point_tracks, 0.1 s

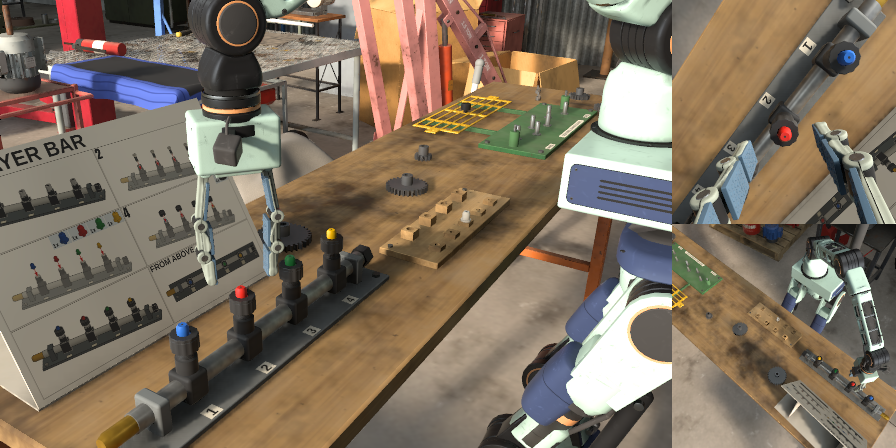R -115 44 819, -1 91 41, -94 13 -31, 60. Base. Camera 528, 1 -91 -41
0: (234.1, 165.4, 0.770)
1: (271.7, 255.2, 0.831)
2: (206.3, 265.0, 0.807)
base: (0.000, 0.000, 0.000)

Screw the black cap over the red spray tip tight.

0: (246.0, 128.6, 0.760)
1: (283.5, 222.2, 0.821)
2: (217.6, 231.3, 0.796)
